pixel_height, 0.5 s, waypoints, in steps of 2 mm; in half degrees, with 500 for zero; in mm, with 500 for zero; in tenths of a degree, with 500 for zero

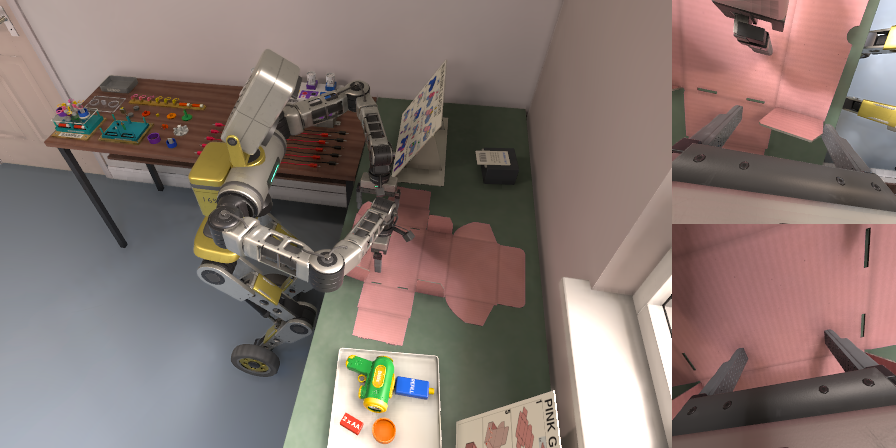R 90 1168 901, 1 100 0, -26 0 -97, 108. L 84 1113 1055, -4 99 -10, -96 -1 27, 110. Base. Camera 1942, -4 75 66, 100 5 0

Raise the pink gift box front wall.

R380257379497500502502 L397204429499499499500 B500500500
